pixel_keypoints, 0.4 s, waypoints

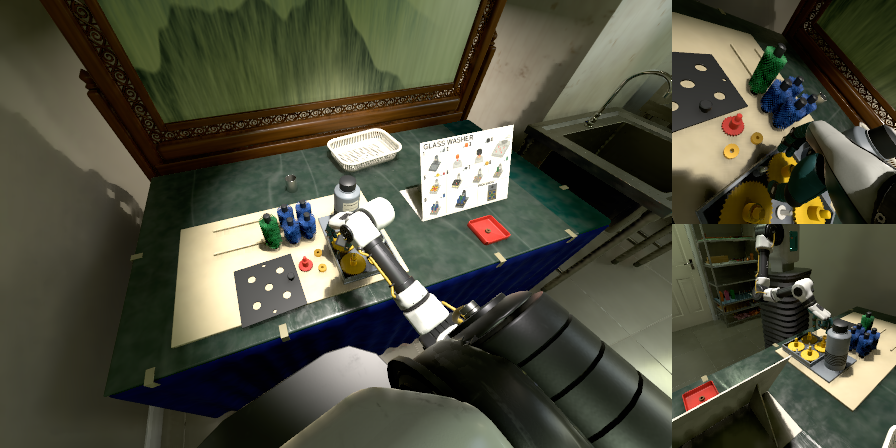R 12 57 789, 0 65 76, -71 -54 45, 43, tips 15 17 125, 24 75 126, 6 76 125, -10 40 66, -22 39 60. Base. Head -32 49. Camera 745, 0 -65 -76

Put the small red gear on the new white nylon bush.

R463508493475548503460539486t500502500i500499500m501499500r500500500l501500500 B500500500 E501500
